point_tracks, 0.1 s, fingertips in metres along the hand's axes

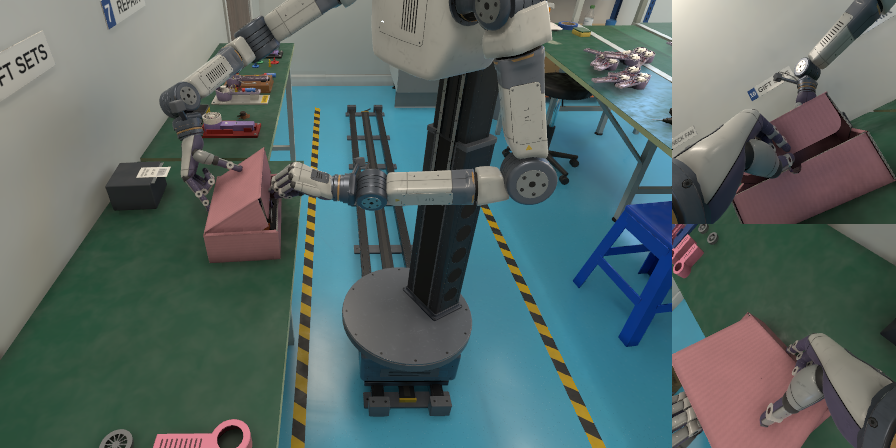R -266 -84 1065, 79 59 18, -59 80 -5, 71, tips 15 -12 123, 16 104 124, 7 43 74, -10 40 66, -21 39 59. L -137 -74 1047, -80 38 46, 60 61 52, 0, tips 15 -38 124, 16 -55 126, 6 -43 72, -10 -41 65, -22 -40 58. Camera 671, 0 -80 -60
0: (177.8, 155.2, 1.044)
1: (233.1, 171.5, 1.068)
2: (209.5, 202.6, 1.063)
3 thumb: (0.015, -0.012, 0.123)
4 index: (0.016, 0.104, 0.124)
5 middle: (0.007, 0.043, 0.074)
6 ring: (-0.010, 0.040, 0.066)
7 little: (-0.021, 0.039, 0.059)
10: (315.9, 167.7, 0.991)
11: (278.1, 193.5, 1.052)
12: (272.3, 187.9, 1.042)
13 thumb: (0.015, -0.038, 0.124)
14 index: (0.016, -0.055, 0.126)
15 middle: (0.006, -0.043, 0.072)
16 ring: (-0.010, -0.041, 0.065)
17 little: (-0.022, -0.040, 0.058)

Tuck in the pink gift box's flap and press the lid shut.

0: (182.5, 153.1, 1.040)
1: (236.2, 174.5, 1.073)
2: (210.1, 202.9, 1.063)
3 thumb: (0.016, -0.012, 0.123)
4 index: (0.016, 0.106, 0.123)
7 little: (-0.021, 0.039, 0.060)
10: (313.9, 167.7, 0.990)
11: (278.8, 195.5, 1.055)
12: (272.6, 190.2, 1.045)
14 index: (0.015, -0.061, 0.126)
15 middle: (0.006, -0.043, 0.074)
16 ring: (-0.010, -0.040, 0.066)
17 little: (-0.022, -0.040, 0.059)
